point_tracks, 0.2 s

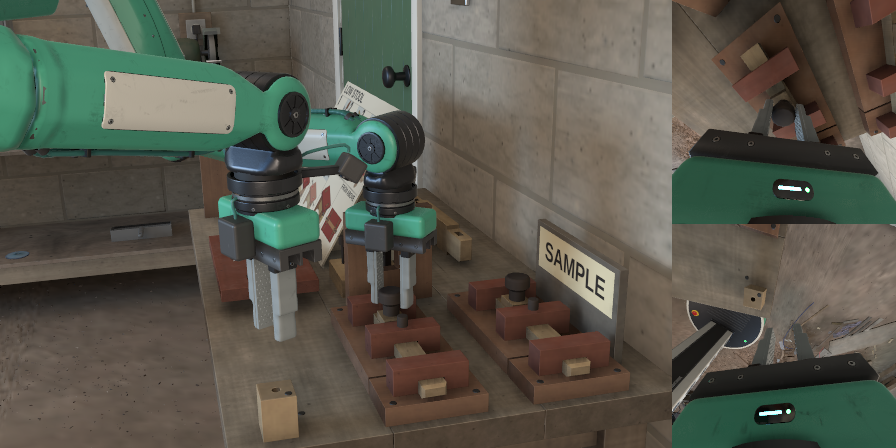R -61 96 797, 4 95 31, 60 22 -77, 28. L 75 95 1077, 4 95 30, 87 11 -48, 32. Base. Camera 495, -4 -95 -30
0: (265.3, 203.3, 0.760)
1: (260.8, 312.5, 0.815)
2: (286.7, 327.6, 0.779)
10: (389.3, 208.2, 1.040)
11: (409.0, 297.5, 1.064)
12: (373.6, 291.4, 1.089)
base: (0.000, 0.000, 0.000)

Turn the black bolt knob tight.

0: (265.2, 203.1, 0.761)
1: (260.6, 312.3, 0.815)
2: (286.5, 327.4, 0.779)
10: (389.0, 208.3, 1.040)
11: (395.2, 297.1, 1.067)
12: (386.3, 292.1, 1.085)
